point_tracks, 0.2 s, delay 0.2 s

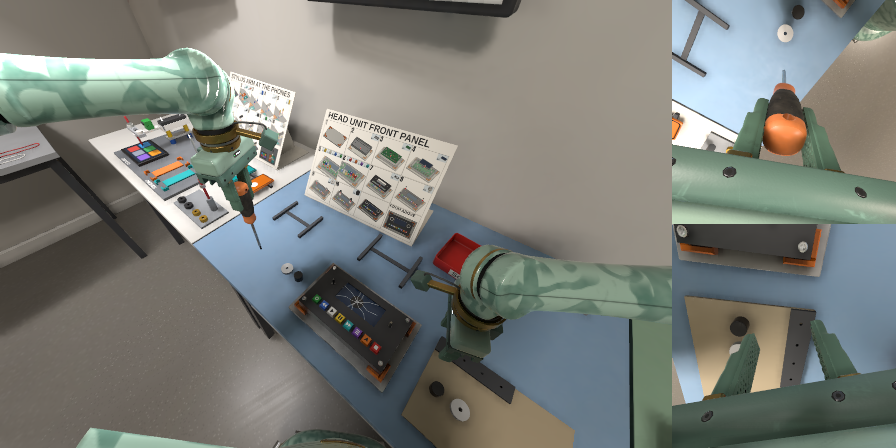R 209 216 453, 0 70 72, 35 -67 65, 52. L -192 -52 494, 1 69 72, -30 69 -66, 31. Base. Camera 573, 0 -69 -72
0: (471.8, 309.7, 0.367)
1: (445.2, 357.6, 0.429)
2: (446.9, 320.0, 0.476)
10: (221.2, 143.3, 0.408)
11: (234.3, 205.7, 0.477)
12: (248.2, 190.3, 0.511)
base: (0.000, 0.000, 0.000)

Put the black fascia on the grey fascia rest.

0: (473.4, 310.9, 0.366)
1: (446.2, 358.5, 0.428)
2: (447.9, 320.7, 0.475)
10: (221.7, 143.1, 0.406)
11: (239.1, 200.8, 0.486)
12: (244.5, 194.8, 0.499)
base: (0.000, 0.000, 0.001)
